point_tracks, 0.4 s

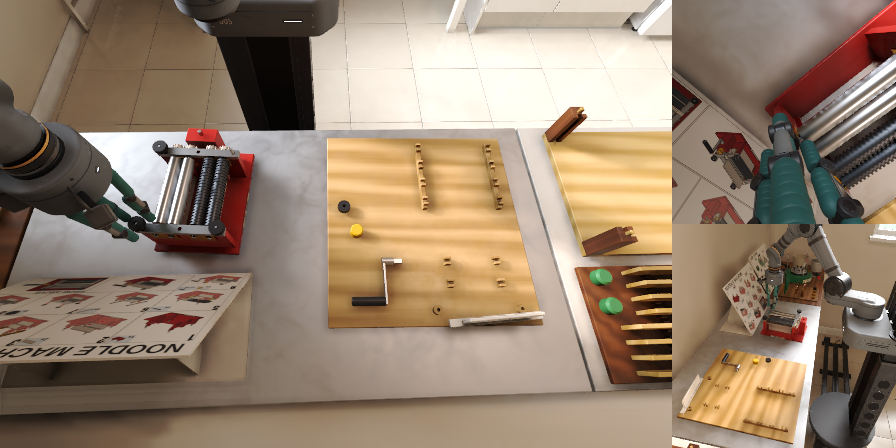R -348 -3 547, -2 38 93, -1 -93 38, 33. Base. Camera 632, 2 -38 -93
0: (83.0, 187.6, 0.436)
1: (129.2, 235.8, 0.537)
2: (136.3, 207.1, 0.557)
base: (0.000, 0.000, 0.000)

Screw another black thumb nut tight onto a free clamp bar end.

0: (83.2, 187.8, 0.436)
1: (143.1, 230.3, 0.541)
2: (123.0, 212.4, 0.553)
